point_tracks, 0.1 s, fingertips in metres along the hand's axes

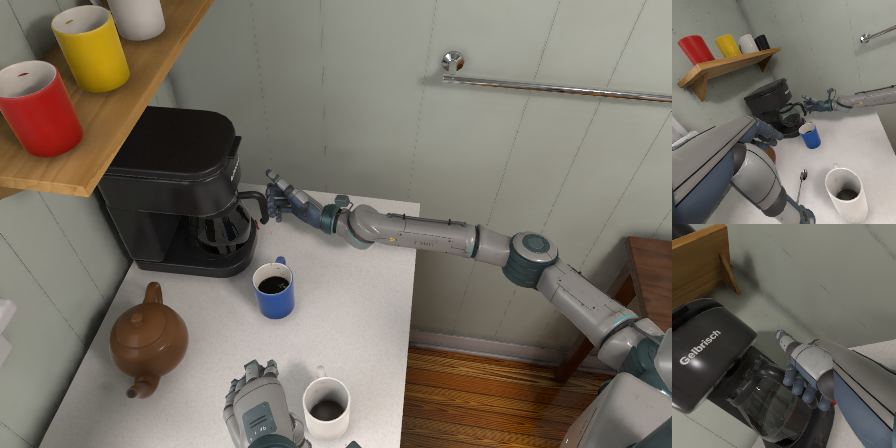R -159 -31 1128, -94 24 -22, -33 -71 62, 0, tips 64 96 80, 22 50 93, 4 49 95, -11 47 91, -28 44 80. L -67 240 710, 12 33 94, 47 81 -35, 93, tips 15 10 122, 21 -103 119, 4 -105 123, -13 -106 119, -28 -102 98. Camera 1870, 0 -65 -76
0: (313.7, 194.7, 1.154)
1: (260.5, 211.4, 1.121)
2: (258.2, 204.8, 1.134)
3 thumb: (0.064, 0.096, 0.080)
4 index: (0.022, 0.050, 0.093)
5 middle: (0.004, 0.049, 0.095)
6 ring: (-0.011, 0.047, 0.091)
7 little: (-0.028, 0.044, 0.080)
10: (261.7, 403.3, 0.598)
11: (303.7, 445.2, 0.691)
12: (266.1, 365.9, 0.730)
13 thumb: (0.015, 0.010, 0.122)
14 index: (0.021, -0.103, 0.119)
15 middle: (0.004, -0.105, 0.123)
16 ring: (-0.013, -0.106, 0.119)
17 little: (-0.028, -0.102, 0.098)

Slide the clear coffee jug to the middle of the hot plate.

0: (307.6, 195.8, 1.152)
1: (254.1, 212.5, 1.119)
2: (251.8, 205.9, 1.132)
5 middle: (0.005, 0.050, 0.097)
7 little: (-0.028, 0.043, 0.080)
10: (260.9, 403.5, 0.598)
11: (303.2, 445.3, 0.691)
12: (265.6, 366.1, 0.730)
